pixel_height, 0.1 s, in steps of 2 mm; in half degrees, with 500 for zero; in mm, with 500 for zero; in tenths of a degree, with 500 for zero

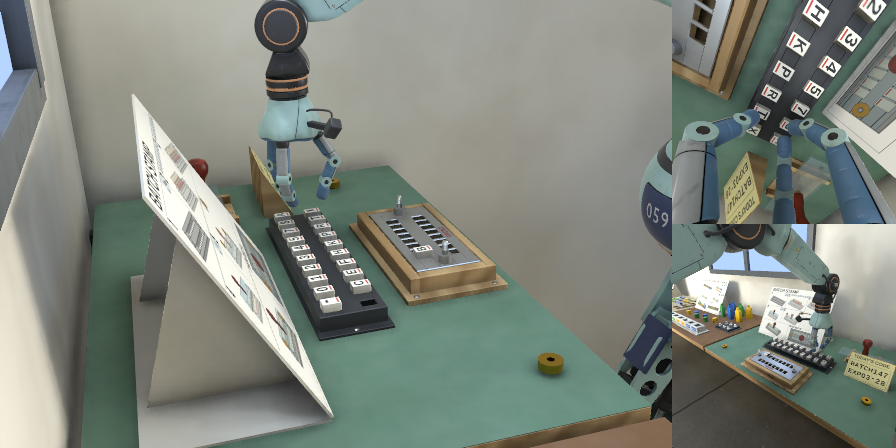R -83 405 1110, 0 100 -1, -97 0 -26, 28, tips 0 -40 147, 11 7 147, -12 7 147. Base. Camera 1307, -2 38 92, 100 5 0

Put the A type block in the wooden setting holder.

R276192449500500501499t500500500i500500500m500500500
